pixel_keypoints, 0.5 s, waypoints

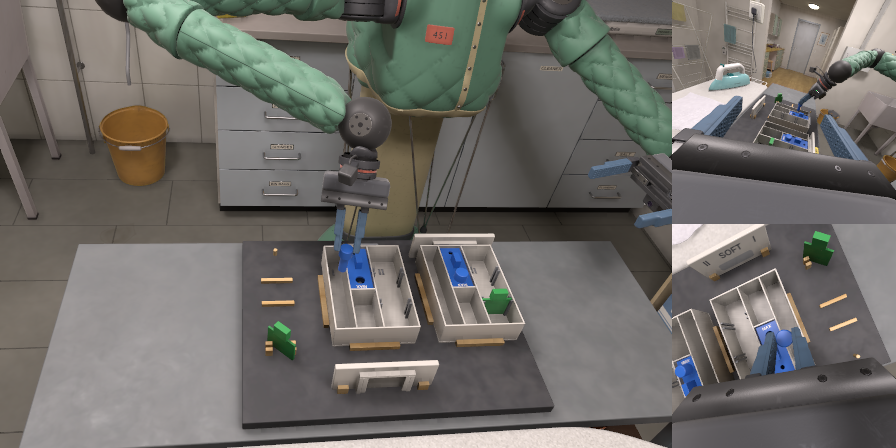R 20 36 991, -13 96 23, -99 -13 -3, 22. L 453 -46 913, -95 18 -24, -30 -68 67, 110. Camera 825, 11 -73 -67

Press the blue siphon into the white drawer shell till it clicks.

R533437490535539492523539490 L841438500756419500807497500
